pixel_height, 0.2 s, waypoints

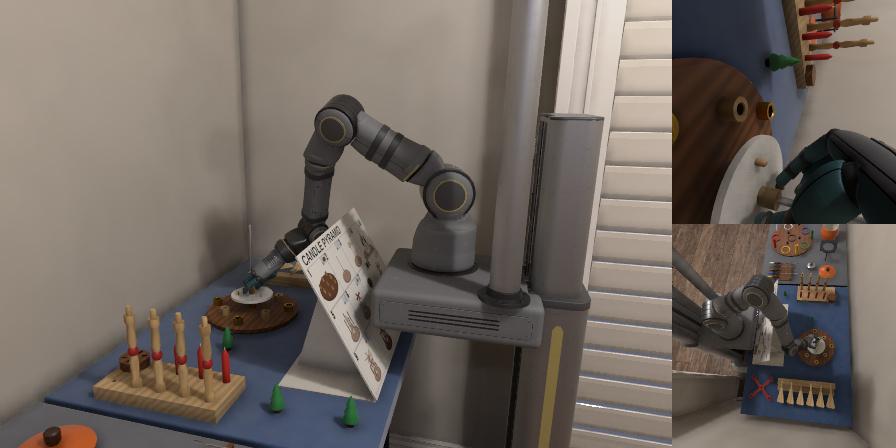R -210 466 1167, -52 77 38, -61 -2 -79, 17, tips 12 19 105, 12 60 105, 6 36 62. Base. Camera 537, 0 25 97, 100 0 0

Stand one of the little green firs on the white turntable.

R254283085500501500501t500499499i500500500m500500501 B501499500
